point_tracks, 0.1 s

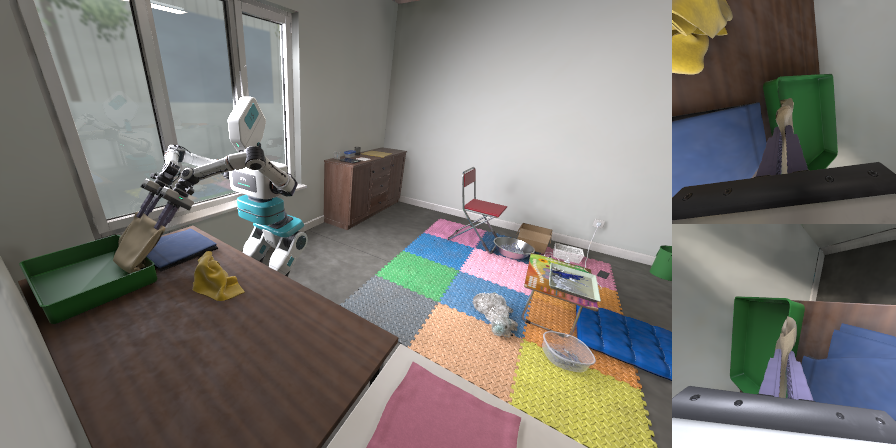R -907 -36 1308, -43 88 -18, 43 37 82, 10. L -759 15 1205, -43 88 -18, -43 -38 -82, 8. Base. Camera 1478, 3 -91 -41
0: (154.8, 193.0, 1.329)
1: (137.6, 214.0, 1.296)
2: (144.1, 216.6, 1.320)
10: (173.5, 202.2, 1.226)
11: (155.4, 225.2, 1.193)
12: (161.7, 227.6, 1.216)
base: (0.000, 0.000, 0.000)

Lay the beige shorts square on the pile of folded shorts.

0: (157.2, 193.8, 1.339)
1: (140.5, 214.8, 1.306)
2: (146.5, 217.2, 1.330)
10: (175.9, 202.9, 1.235)
11: (158.3, 225.9, 1.204)
12: (164.3, 228.2, 1.227)
